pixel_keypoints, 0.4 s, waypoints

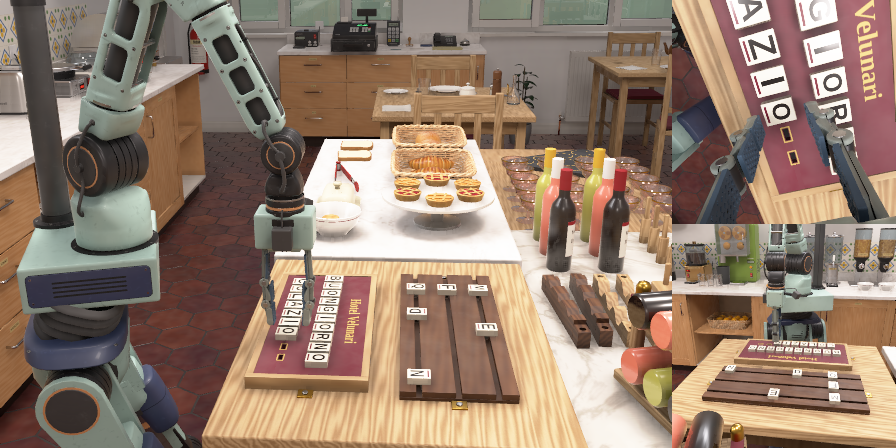R -80 149 1310, 1 95 32, 100 1 -8, 47. Base. Camera 629, -1 -95 -33

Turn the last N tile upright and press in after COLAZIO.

R533545427512650430554651429 B500500500
